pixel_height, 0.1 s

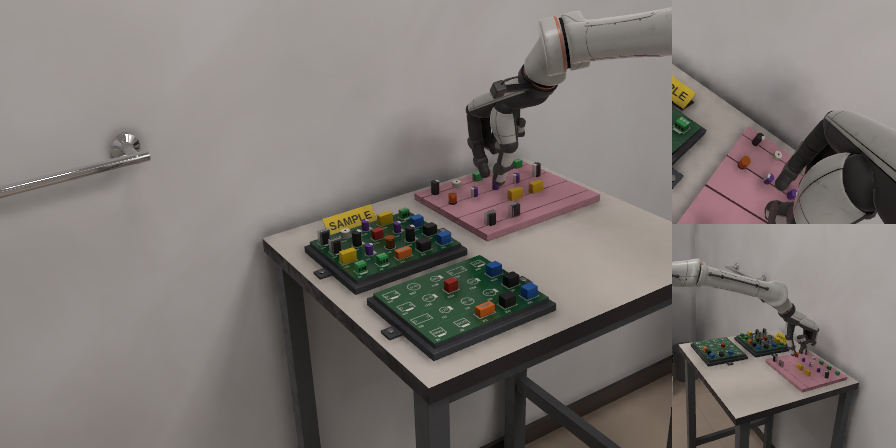R 234 578 1347, -3 100 3, -48 -3 88, 4, tips 21 48 177, 22 85 178, 9 62 106, -14 57 94, -30 56 84. Base. Camera 654, -4 44 90, 100 8 0

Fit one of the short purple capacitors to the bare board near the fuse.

R494161076501500500499t500500500i500501500m500500500r500500499l500501499 B500500500
